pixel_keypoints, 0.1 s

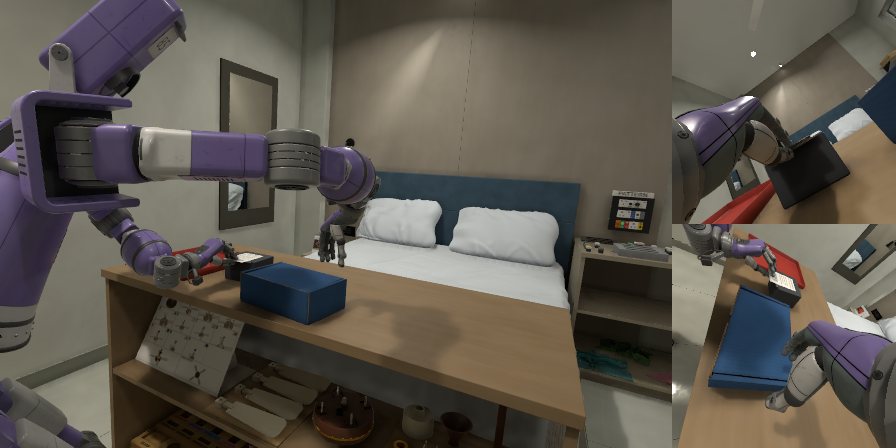R -9 92 988, -1 100 8, -53 -7 84, 67, tips 15 6 125, 21 88 125, 4 88 126, -12 89 122. L -328 112 1205, 42 39 82, -30 91 -28, 0, tips 15 -40 124, 21 -54 125, 4 -54 126, -13 -52 122. Base. Camera 1192, 6 -99 -15

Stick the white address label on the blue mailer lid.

R496482500504555504488547497i500501500m500500500r500499500 L370532500395556500397547500t502483494i499509496m500507497r501502499 B500500500
